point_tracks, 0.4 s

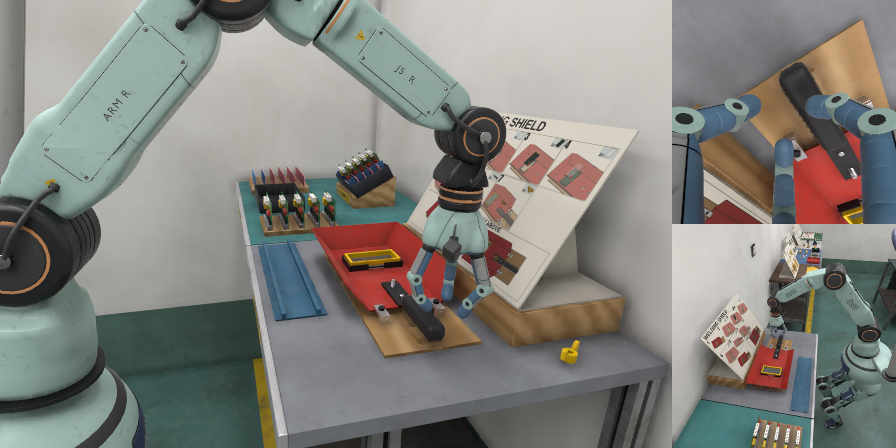R 167 117 664, -4 95 31, -67 -26 69, 43, tips 0 -30 146, 25 15 146, -25 15 146. Base. Camera 390, 1 -95 -32
0: (455.1, 225.2, 0.627)
1: (463.0, 308.2, 0.643)
2: (427.9, 292.6, 0.686)
3: (0.000, -0.030, 0.146)
4: (0.025, 0.015, 0.146)
5: (-0.025, 0.015, 0.146)
base: (0.000, 0.000, 0.000)

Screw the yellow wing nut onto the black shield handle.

0: (520.6, 245.8, 0.547)
1: (521.2, 336.0, 0.573)
2: (485.7, 316.2, 0.613)
3: (0.000, -0.025, 0.146)
4: (0.018, 0.011, 0.146)
5: (-0.019, 0.011, 0.145)
